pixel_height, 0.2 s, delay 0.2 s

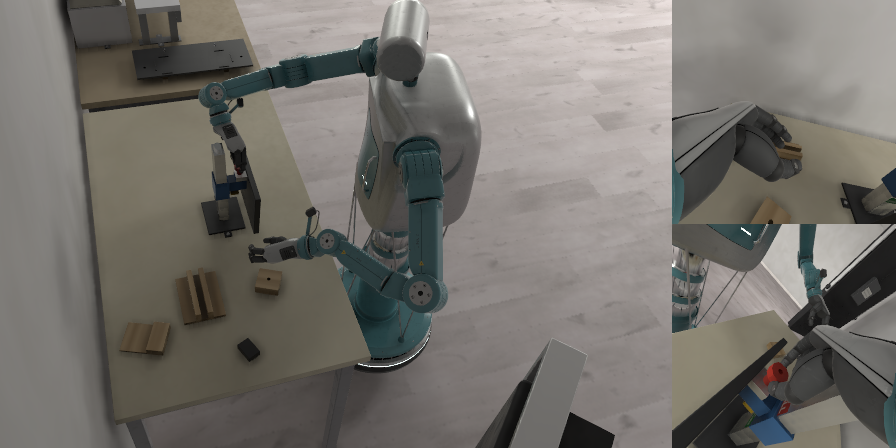R -179 1377 1375, 8 99 -13, 50 -16 -85, 13, tips 15 28 124, 15 68 124, 7 43 72. L -90 1374 1071, -54 57 62, 75 0 66, 30, tips 16 -24 124, 21 -70 125, 4 -69 125. Base. Camera 1596, 7 76 64, 100 -9 0

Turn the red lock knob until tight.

R238164219501583500488t504528490i505474491m500500495 L259244222t500500500i501500500m500500500 B500500500
